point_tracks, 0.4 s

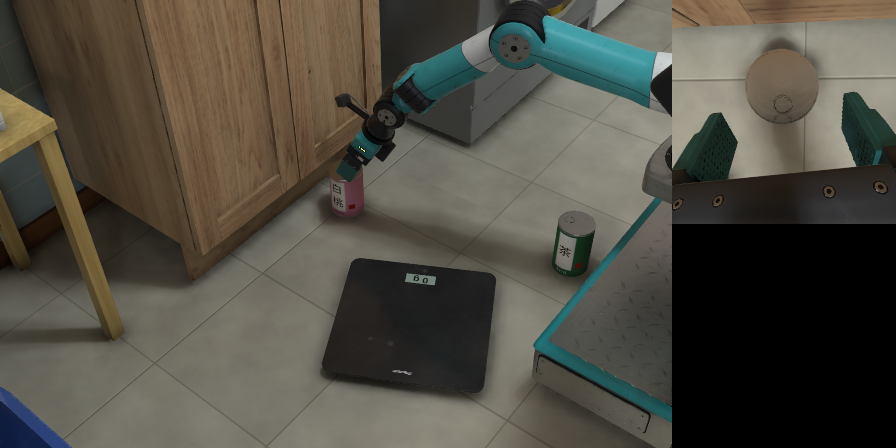R 47 -139 1806, -36 49 80, 52 -60 61, 94. Camera 1269, -6 -74 -67
0: (379.4, 125.9, 1.710)
1: (343.3, 173.4, 1.771)
2: (370.2, 143.9, 1.840)

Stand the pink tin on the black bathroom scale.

0: (373.3, 132.6, 1.730)
1: (337.8, 179.4, 1.791)
2: (364.6, 150.0, 1.860)
